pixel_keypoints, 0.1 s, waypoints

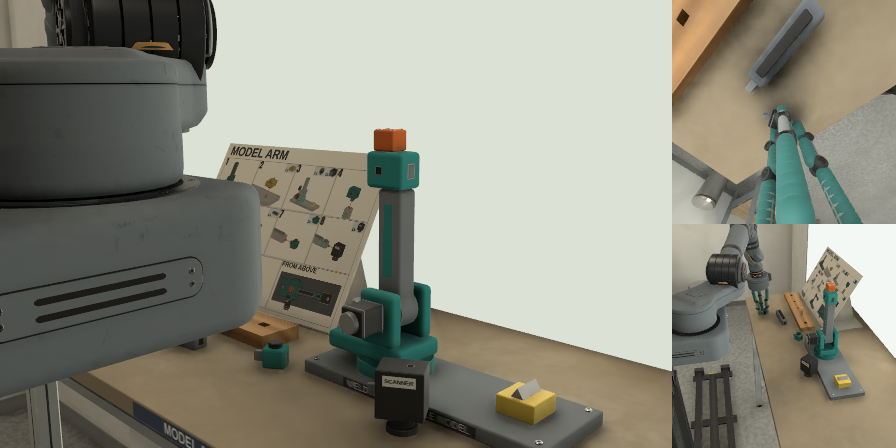R -344 150 1070, 4 95 31, 72 19 -67, 29. Base. Camera 373, -1 -98 -19

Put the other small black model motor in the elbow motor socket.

R279496474281607474297619476 B500500500
